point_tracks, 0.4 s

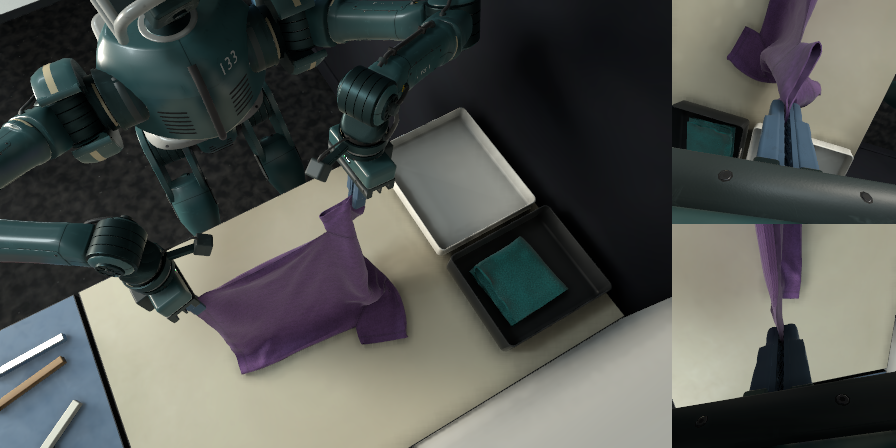R -230 132 799, 24 49 84, 58 62 -53, 3. L 33 -41 784, -3 57 82, -50 -72 48, 3. Base. Camera 1807, -2 -40 -92
0: (154.3, 273.8, 0.699)
1: (191.6, 298.8, 0.805)
2: (197.6, 308.6, 0.793)
10: (361.3, 144.8, 0.685)
11: (352.2, 192.3, 0.789)
12: (359.6, 202.1, 0.778)
base: (0.000, 0.000, 0.000)

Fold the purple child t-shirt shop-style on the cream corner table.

0: (165.8, 268.4, 0.701)
1: (200.7, 295.5, 0.807)
2: (206.2, 303.9, 0.796)
10: (370.1, 136.9, 0.693)
11: (358.6, 186.5, 0.795)
12: (365.1, 195.2, 0.785)
